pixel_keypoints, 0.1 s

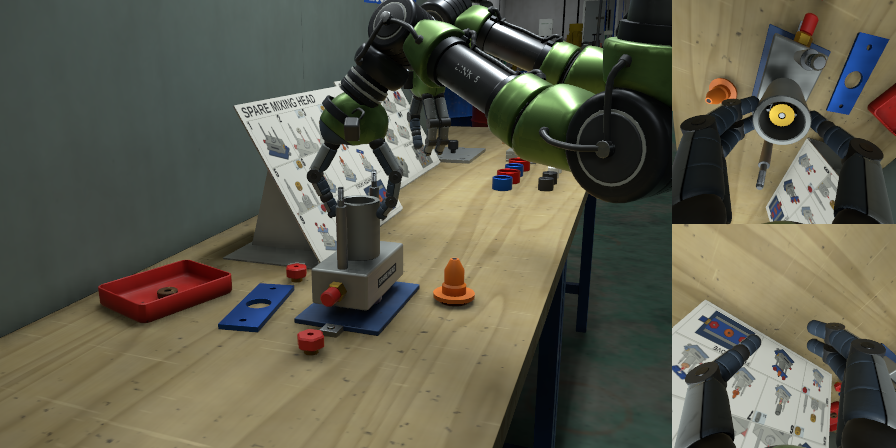R 166 -150 1255, 3 96 26, 30 24 -92, 51, tips 0 -35 146, 12 33 147, -12 33 147. L 29 -24 922, 4 97 25, -99 1 16, 50, tips 0 33 145, 12 -34 147, -12 -34 146. Base. Camera 365, -3 -96 -26

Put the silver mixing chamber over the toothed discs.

R588280500579375502597382498t500500500i500500500m500500500 L517341500493474500546473500t500501500i500498500m500498500 B500500500
